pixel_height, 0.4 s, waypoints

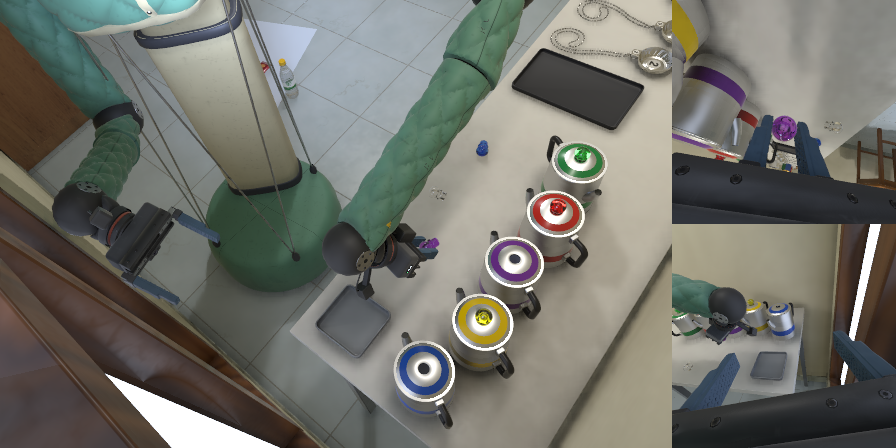R -353 700 348, 86 30 -42, -43 -5 -90, 110. L 25 881 441, 60 73 33, -57 11 81, 26. Camera 981, -14 86 49, 99 16 0

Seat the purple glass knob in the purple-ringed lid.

R191265281500500500500 L441236153446476485474
